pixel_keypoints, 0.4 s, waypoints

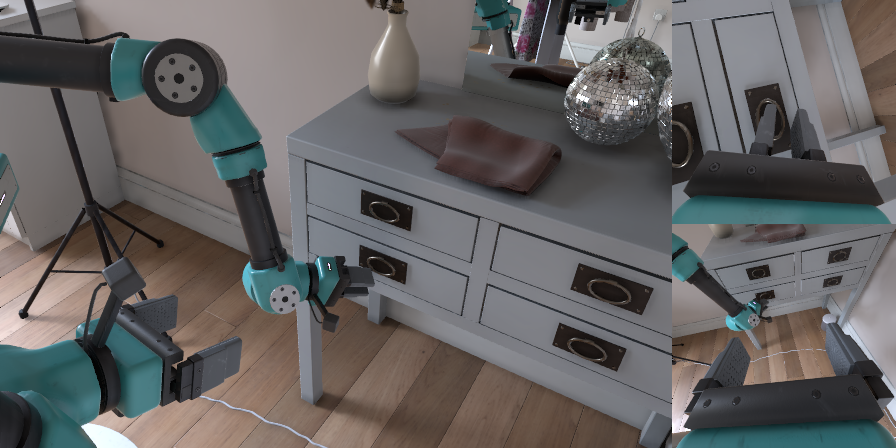R -145 114 578, 63 -17 76, 76 32 -56, 94. L 53 112 1079, 93 5 37, -32 63 71, 22. Camera 1290, 0 -81 -58

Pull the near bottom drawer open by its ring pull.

L472580513526590513533572513
